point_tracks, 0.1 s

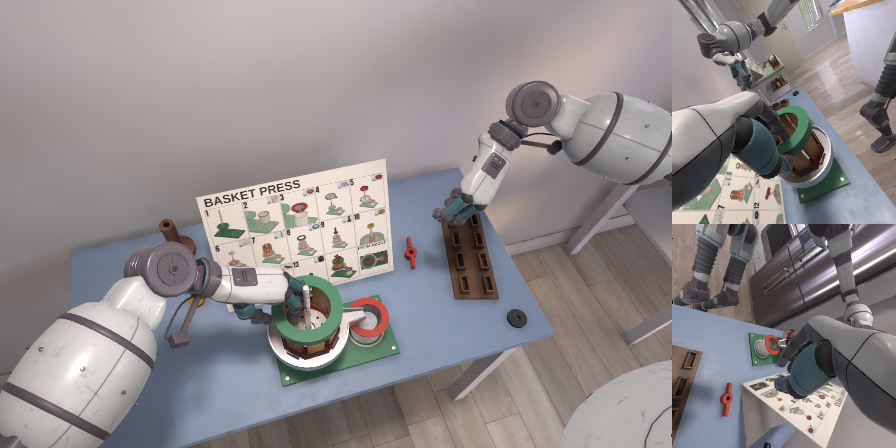R 236 -33 937, -40 40 82, -42 72 -55, 17, tips 21 39 154, 30 77 154, 6 77 155. L -110 168 840, 15 54 83, -94 33 -4, 27, tips 21 -35 153, 30 -81 155, 6 -85 154. Base. Camera 1018, 3 -56 -83
0: (487.1, 179.5, 0.838)
1: (450.5, 201.0, 0.947)
2: (445.6, 213.5, 0.927)
3: (0.021, 0.039, 0.154)
4: (0.030, 0.077, 0.154)
5: (0.006, 0.077, 0.155)
10: (257.2, 285.4, 0.741)
11: (264.3, 316.8, 0.839)
12: (288.3, 308.3, 0.841)
13: (0.021, -0.035, 0.153)
14: (0.030, -0.081, 0.155)
15: (0.006, -0.085, 0.154)
base: (0.000, 0.000, 0.000)

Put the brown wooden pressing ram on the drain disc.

10: (256.7, 283.2, 0.734)
11: (263.4, 315.3, 0.832)
12: (288.5, 306.5, 0.834)
13: (0.021, -0.033, 0.153)
14: (0.030, -0.082, 0.155)
15: (0.006, -0.084, 0.154)
